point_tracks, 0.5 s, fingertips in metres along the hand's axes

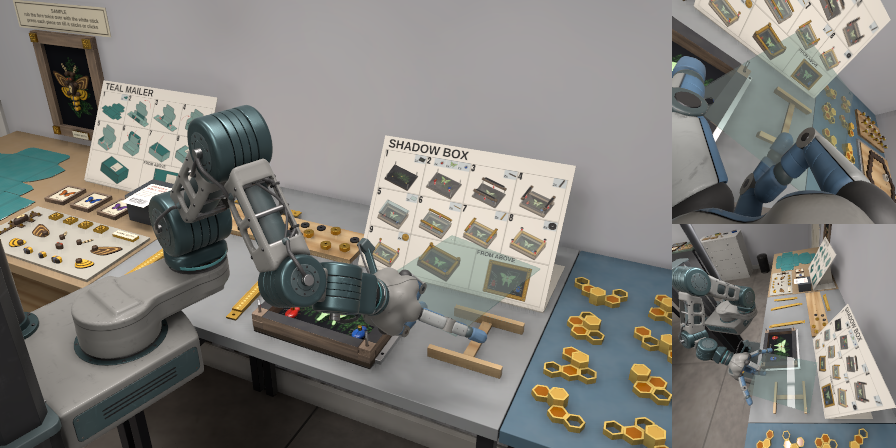R 151 148 1206, 57 21 79, 73 30 -61, 160, tips 0 -119 141, -23 0 98, 0 126 136, 3 0 147. Base. Camera 846, -4 -87 -48
0: (386.0, 299.2, 1.110)
1: (381.3, 288.8, 1.260)
2: (464.6, 327.7, 1.151)
3 thumb: (0.000, -0.119, 0.141)
4 index: (-0.023, 0.000, 0.098)
5 middle: (0.000, 0.126, 0.136)
6 ring: (0.003, 0.000, 0.147)
base: (0.000, 0.000, 0.000)

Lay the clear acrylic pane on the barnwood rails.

0: (337.3, 281.8, 1.160)
1: (356.5, 274.1, 1.305)
2: (415.2, 321.9, 1.170)
3 thumb: (0.000, -0.119, 0.140)
4 index: (-0.023, 0.000, 0.099)
5 middle: (0.000, 0.122, 0.140)
6 ring: (0.014, 0.000, 0.137)
